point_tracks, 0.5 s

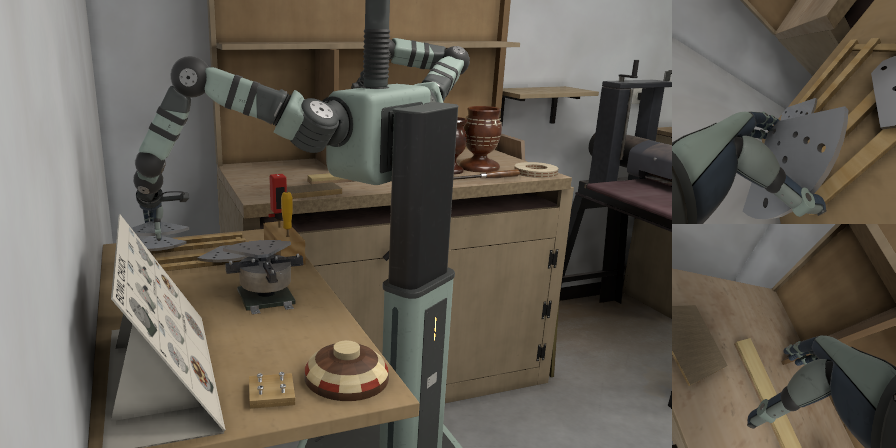R 54 -353 2099, 0 94 33, -63 -26 73, 81, tips 13 -10 103, 18 89 104, 3 90 105, -11 90 102. L -482 17 1672, -3 92 38, 31 37 -87, 81, tips 14 19 98, 18 -99 99, 3 -98 101, -11 -93 100. Base. Camera 654, 1 -95 -32
0: (351.4, 82.5, 2.060)
1: (360.9, 120.7, 2.062)
2: (341.6, 116.7, 2.136)
3: (0.013, -0.010, 0.103)
4: (0.018, 0.089, 0.104)
5: (0.003, 0.090, 0.105)
6: (-0.011, 0.090, 0.102)
10: (152.6, 187.2, 1.626)
11: (157.2, 236.7, 1.628)
12: (155.1, 222.4, 1.716)
13: (0.014, 0.019, 0.098)
14: (0.018, -0.099, 0.099)
15: (0.003, -0.098, 0.101)
16: (-0.011, -0.093, 0.100)
base: (0.000, 0.000, 0.000)

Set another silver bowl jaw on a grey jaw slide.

0: (351.6, 82.5, 2.060)
1: (361.1, 120.7, 2.062)
2: (341.8, 116.7, 2.136)
10: (152.0, 179.0, 1.619)
11: (156.7, 228.7, 1.621)
12: (154.6, 214.8, 1.709)
13: (0.010, 0.013, 0.100)
14: (0.018, -0.080, 0.105)
15: (0.003, -0.087, 0.104)
16: (-0.009, -0.087, 0.102)
